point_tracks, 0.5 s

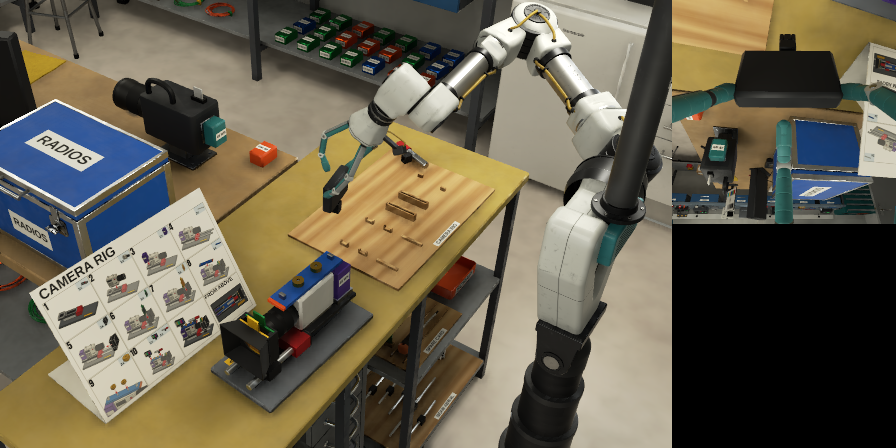R -17 -116 1752, -51 51 69, -72 18 -67, 70, tips 0 -57 199, 53 35 199, -4 2 191. Base. Camera 1300, 1 -77 -64
0: (356.3, 138.3, 1.669)
1: (342.1, 167.4, 1.783)
2: (312.1, 173.0, 1.722)
3: (0.000, -0.057, 0.199)
4: (0.053, 0.035, 0.199)
5: (-0.004, 0.002, 0.191)
base: (0.000, 0.000, 0.000)

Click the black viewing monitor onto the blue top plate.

0: (347.9, 164.9, 1.539)
1: (336.8, 193.9, 1.652)
2: (305.3, 195.7, 1.612)
3: (-0.001, -0.031, 0.197)
4: (0.027, -0.001, 0.195)
5: (-0.003, 0.002, 0.191)
